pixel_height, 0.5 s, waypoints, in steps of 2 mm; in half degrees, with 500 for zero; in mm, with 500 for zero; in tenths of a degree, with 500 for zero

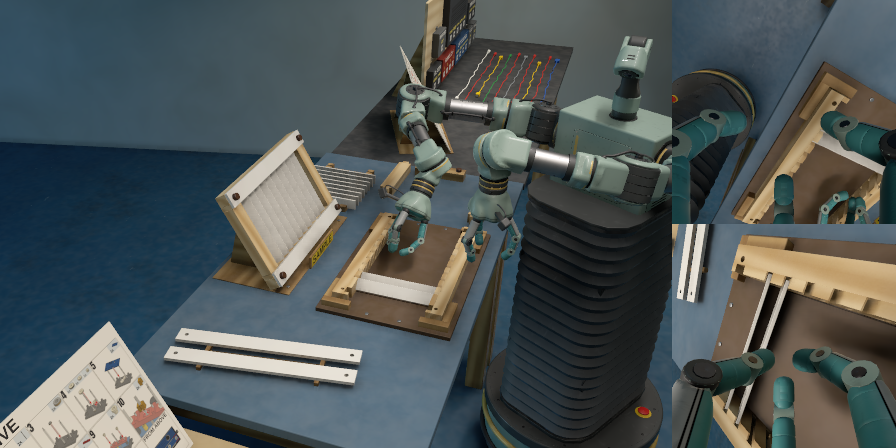R 152 982 1589, -40 72 -56, 40 69 60, 18, tips 0 -17 147, 15 8 147, -14 8 146. L 325 855 1377, 0 100 0, -79 0 -61, 68, tips 0 42 147, 37 -21 146, -36 -21 146. Base. Camera 1886, 0 50 87, 100 0 0

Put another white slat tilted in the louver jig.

R382221457512572485499t500500500i500500500m500500500 L484249515t500499500i500500500m500500500 B500500500
